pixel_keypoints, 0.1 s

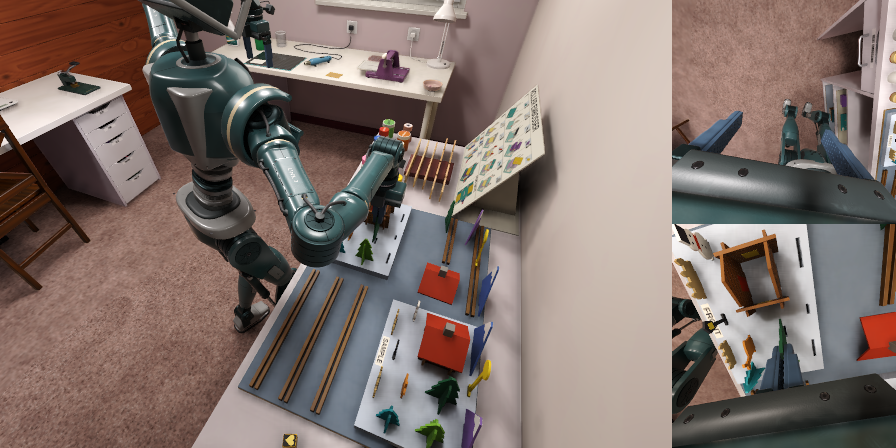R 114 -17 888, -1 70 71, 93 27 -25, 3. L -265 -571 1131, 0 70 71, 69 52 -51, 110. Base. Camera 1601, 0 -71 -71

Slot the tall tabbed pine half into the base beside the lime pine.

R546438503539490501544492503 L417194500
